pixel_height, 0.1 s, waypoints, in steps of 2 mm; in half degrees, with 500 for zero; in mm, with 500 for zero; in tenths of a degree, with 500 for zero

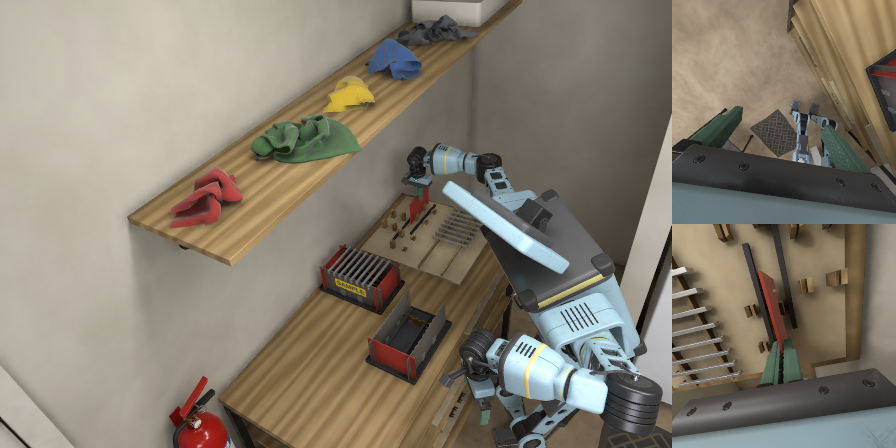R 191 1343 1840, 0 100 0, -82 0 57, 3. L 198 1190 734, 0 100 0, -11 0 99, 110. Base. Camera 2275, -8 62 78, 99 14 0

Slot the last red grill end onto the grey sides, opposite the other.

R418188489500499500497 L474398542 B500500500
